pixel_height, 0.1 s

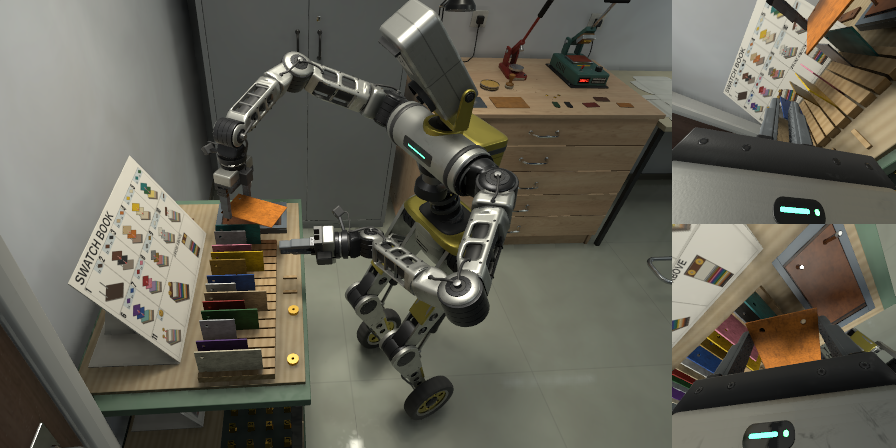R -222 764 960, 0 100 -1, 36 1 93, 89. L -85 774 809, -100 9 -3, 8 94 32, 14. Base. Camera 915, 3 65 76, 100 -5 0

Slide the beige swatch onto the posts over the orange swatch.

R237196148501481500486 L282257131535486489500 B500500500
